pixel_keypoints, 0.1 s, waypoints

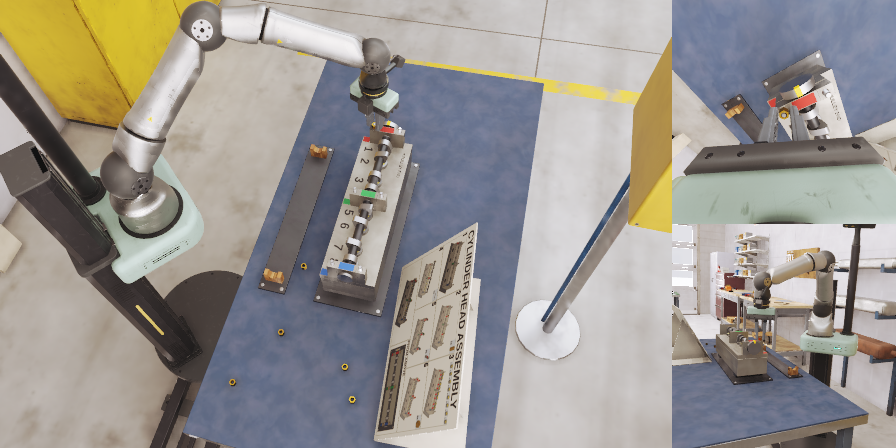R 97 -252 1496, 7 51 86, 78 50 -37, 17. Base. Camera 1347, -7 -50 -86

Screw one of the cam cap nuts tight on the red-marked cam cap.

R537298499531343500544354499 B500500500
